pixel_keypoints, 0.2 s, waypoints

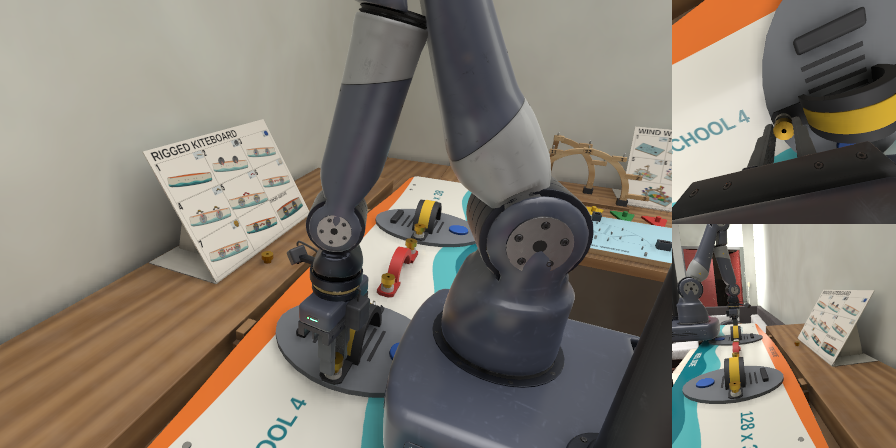R -3 196 592, -2 91 42, 51 -35 79, 26. Base. Camera 477, 3 -91 -42

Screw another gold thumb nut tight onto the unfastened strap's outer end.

R499595500488706513506690488
